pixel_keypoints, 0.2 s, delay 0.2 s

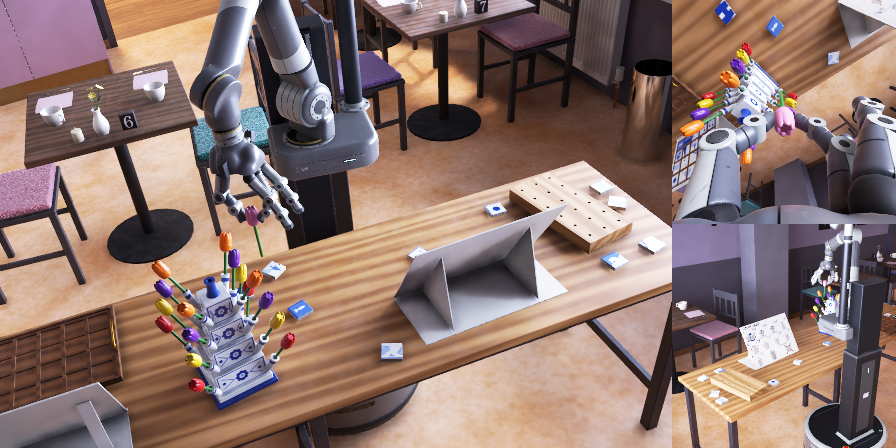R -183 -24 1468, 18 83 53, 94 1 -34, 22, tips 0 -24 176, 30 97 176, 0 21 178, -30 94 177. Base. Camera 1296, -10 -79 -60

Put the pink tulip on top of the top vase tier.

R355418470365493469376493473t500509497i500500500m500485495r500500500 B500500500
